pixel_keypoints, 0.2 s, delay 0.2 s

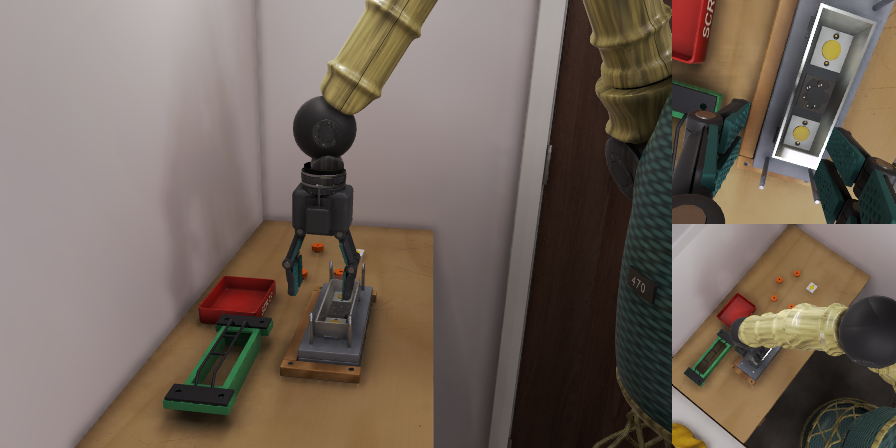R -21 87 876, -3 94 33, 99 7 -13, 67. Camera 1364, 1 -94 -34

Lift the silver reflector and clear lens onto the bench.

R502473520472581519528588519
